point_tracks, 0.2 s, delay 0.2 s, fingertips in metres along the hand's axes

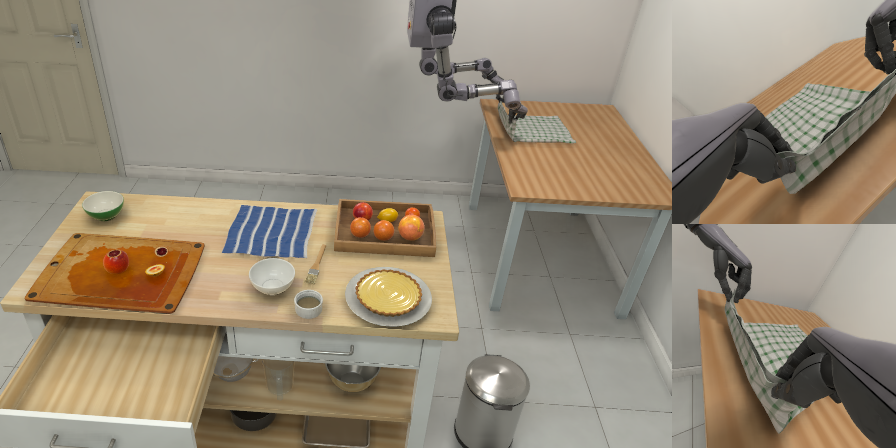R 928 -548 3083, -4 64 76, 76 -48 44, 0, tips 15 35 126, 21 50 125, 5 50 126, -12 43 56, -28 40 51. L 932 -696 3287, 9 91 41, -95 -4 31, 0, tips 15 -37 125, 21 -52 126, 5 -50 126, -12 -43 55, -28 -40 51. Base. Camera 1452, 2 -81 -58
0: (517.6, 100.6, 2.991)
1: (510.2, 119.7, 3.079)
2: (512.6, 118.2, 3.088)
3 thumb: (0.015, 0.035, 0.126)
4 index: (0.021, 0.050, 0.125)
5 middle: (0.005, 0.050, 0.126)
6 ring: (-0.012, 0.043, 0.056)
7 little: (-0.028, 0.040, 0.051)
10: (501.6, 77.4, 3.238)
11: (499.2, 99.1, 3.290)
12: (502.9, 99.0, 3.284)
13 thumb: (0.015, -0.037, 0.125)
14 index: (0.021, -0.052, 0.126)
15 middle: (0.005, -0.050, 0.126)
16 ring: (-0.012, -0.043, 0.055)
17 little: (-0.028, -0.040, 0.051)
base: (0.000, 0.000, 0.000)

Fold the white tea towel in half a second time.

0: (518.4, 100.4, 2.990)
1: (511.0, 119.5, 3.078)
2: (513.4, 117.9, 3.086)
3 thumb: (0.018, 0.062, 0.115)
4 index: (0.020, 0.036, 0.120)
5 middle: (0.005, 0.038, 0.119)
7 little: (-0.027, 0.039, 0.051)
10: (502.2, 77.2, 3.237)
11: (499.9, 98.9, 3.289)
12: (503.6, 98.8, 3.283)
13 thumb: (0.018, -0.062, 0.115)
14 index: (0.020, -0.037, 0.120)
15 middle: (0.005, -0.038, 0.119)
16 ring: (-0.012, -0.042, 0.056)
17 little: (-0.027, -0.039, 0.051)
base: (0.076, -0.003, 0.003)
